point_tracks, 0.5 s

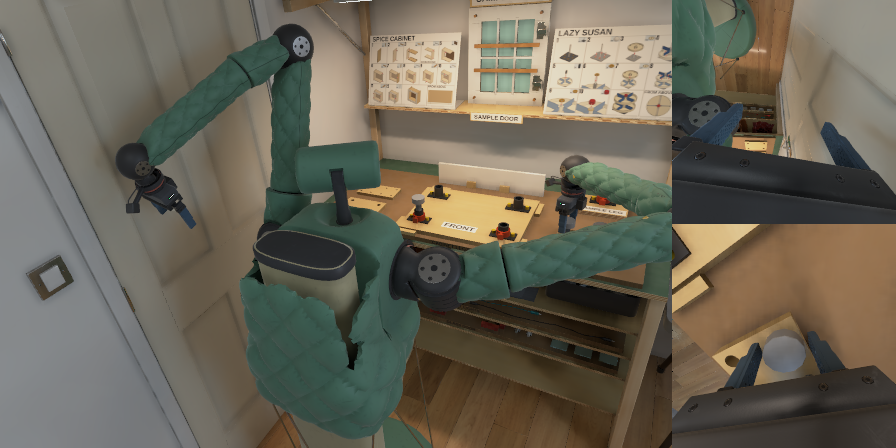R 783 3 1558, 13 85 51, 73 -43 53, 64. L -434 -21 1251, 20 61 77, -82 -33 47, 110. Base. Camera 991, -14 -85 -51
0: (570.8, 192.7, 1.497)
1: (560.3, 229.4, 1.536)
2: (571.9, 218.6, 1.580)
10: (153.2, 185.5, 1.159)
11: (160.0, 207.7, 1.282)
12: (191.4, 223.0, 1.221)
base: (0.000, 0.000, 0.000)

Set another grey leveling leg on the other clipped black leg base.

0: (570.5, 192.7, 1.497)
1: (563.1, 226.8, 1.547)
2: (569.2, 221.0, 1.570)
10: (153.2, 185.5, 1.159)
11: (160.0, 207.8, 1.282)
12: (191.4, 223.0, 1.221)
